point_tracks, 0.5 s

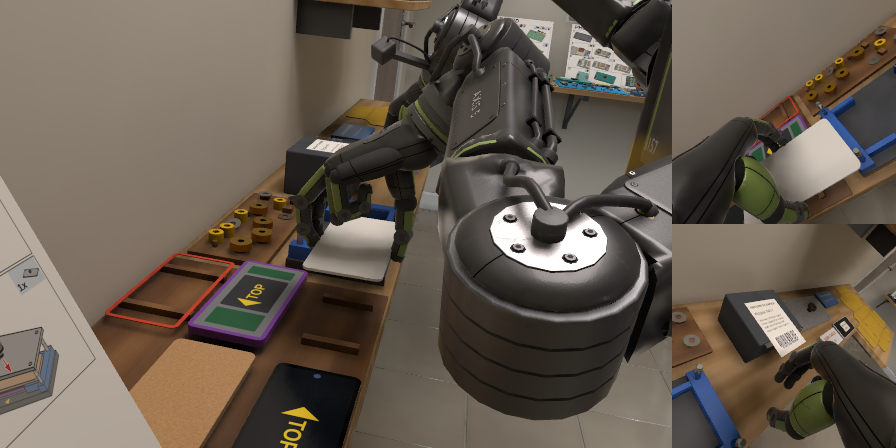R 94 -91 949, -15 93 34, -26 -37 89, 30, tips 15 24 125, 24 69 126, 6 69 126, -10 40 66, -21 39 59. L 20 17 646, -13 92 37, 97 20 -15, 71, tips 15 -3 125, 24 -89 125, 7 -89 125, -10 -42 56, -22 -41 51. Base. Camera 327, 10 -93 -35
0: (411.8, 83.9, 0.908)
1: (402.7, 168.0, 0.926)
2: (391.2, 158.8, 0.971)
3: (0.015, 0.024, 0.125)
4: (0.024, 0.069, 0.126)
5: (0.006, 0.069, 0.126)
6: (-0.010, 0.040, 0.066)
7: (-0.021, 0.039, 0.059)
10: (372.1, 125.9, 0.603)
11: (397.9, 248.4, 0.639)
12: (312.0, 230.5, 0.654)
13: (0.015, -0.003, 0.125)
14: (0.024, -0.089, 0.125)
15: (0.007, -0.089, 0.125)
16: (-0.010, -0.042, 0.056)
17: (-0.022, -0.041, 0.051)
base: (0.000, 0.000, 0.000)

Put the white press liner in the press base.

0: (423.5, 67.8, 0.983)
1: (426.1, 145.6, 1.011)
2: (398.7, 139.4, 1.035)
5: (0.006, 0.070, 0.126)
6: (-0.010, 0.040, 0.065)
10: (371.4, 105.0, 0.703)
11: (387.5, 210.8, 0.740)
12: (325.3, 198.4, 0.752)
13: (0.015, -0.013, 0.125)
14: (0.024, -0.084, 0.126)
15: (0.006, -0.083, 0.125)
16: (-0.010, -0.043, 0.056)
17: (-0.021, -0.041, 0.052)
